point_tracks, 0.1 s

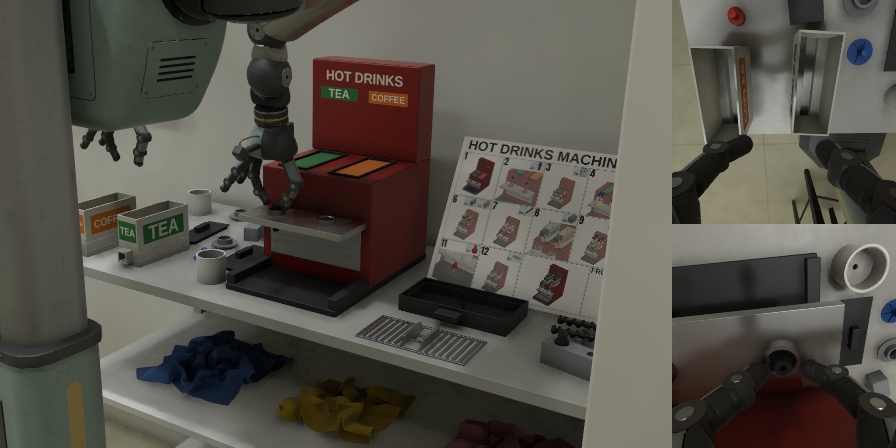R -111 -46 1490, 1 89 45, -84 -23 48, 25, tips 0 -22 145, 23 100 132, 0 21 147, -23 100 132. L -417 -137 1621, -1 95 30, 80 19 -57, 49, tips 0 34 145, 23 -103 129, 0 -32 146, -23 -103 129. Base. Camera 576, 2 -95 -30
0: (271.3, 136.0, 1.437)
1: (284.3, 200.4, 1.479)
2: (264.4, 195.0, 1.501)
3: (0.000, -0.022, 0.145)
4: (0.023, 0.100, 0.132)
5: (0.000, 0.021, 0.147)
6: (-0.023, 0.100, 0.132)
10: (121.8, 94.0, 1.586)
11: (137.2, 156.7, 1.602)
12: (114.4, 151.8, 1.641)
13: (0.000, 0.034, 0.145)
14: (0.023, -0.103, 0.129)
15: (0.000, -0.032, 0.146)
16: (-0.023, -0.103, 0.129)
base: (0.000, 0.000, 0.000)

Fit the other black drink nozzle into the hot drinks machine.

0: (271.0, 134.9, 1.435)
1: (284.0, 199.4, 1.478)
2: (264.0, 194.0, 1.500)
4: (0.023, 0.103, 0.130)
5: (0.000, 0.021, 0.146)
6: (-0.023, 0.103, 0.130)
10: (121.9, 94.0, 1.586)
11: (137.3, 156.8, 1.602)
12: (114.3, 151.8, 1.641)
15: (0.000, -0.033, 0.146)
